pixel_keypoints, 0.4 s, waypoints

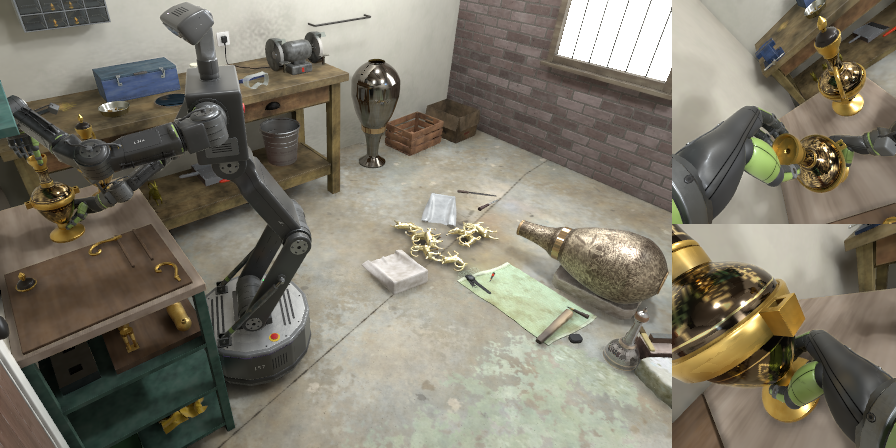R -962 -1 1643, -49 80 -34, -83 -32 45, 34, tips 16 20 124, 25 68 125, 7 69 125, -10 43 56, -22 42 51. L -961 -214 1492, 1 82 58, 62 45 -65, 47, tips 16 -14 125, 20 -76 125, 4 -76 126, -12 -67 121, -28 -70 109. Base. Camera 1785, 0 -82 -58

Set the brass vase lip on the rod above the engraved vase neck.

R252460502233502505228496501t504543482i495478492m498480491r500500500l500500500 L188348499200406500207395499t501469493i499520496m501514496r501502500l500500500 B500500500
